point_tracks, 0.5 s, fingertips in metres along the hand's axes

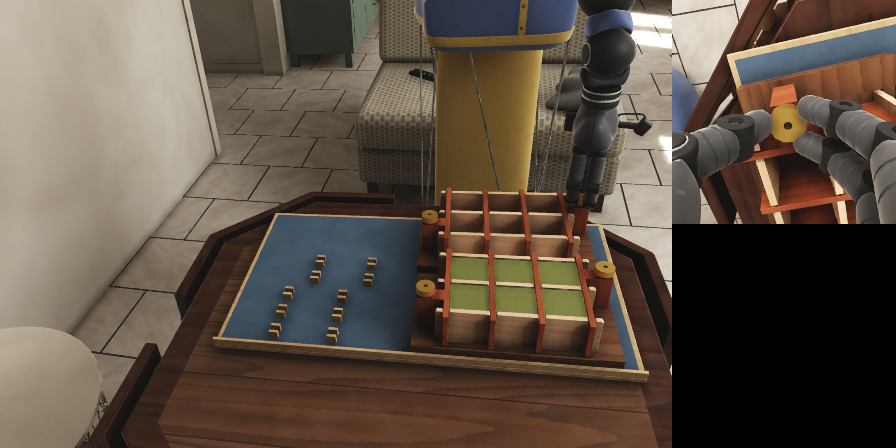R 456 -58 1114, 8 82 56, -44 54 -72, 17, tips 0 -20 175, 15 19 177, -15 19 177. Camera 1493, -8 -82 -57
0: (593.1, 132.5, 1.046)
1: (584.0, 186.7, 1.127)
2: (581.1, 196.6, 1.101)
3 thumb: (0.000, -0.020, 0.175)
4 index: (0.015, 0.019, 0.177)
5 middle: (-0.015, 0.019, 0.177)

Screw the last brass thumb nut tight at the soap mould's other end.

0: (594.7, 133.1, 1.044)
1: (589.8, 191.6, 1.112)
2: (577.8, 192.7, 1.112)
3 thumb: (0.000, -0.012, 0.173)
4 index: (0.015, 0.013, 0.175)
5 middle: (-0.015, 0.012, 0.175)
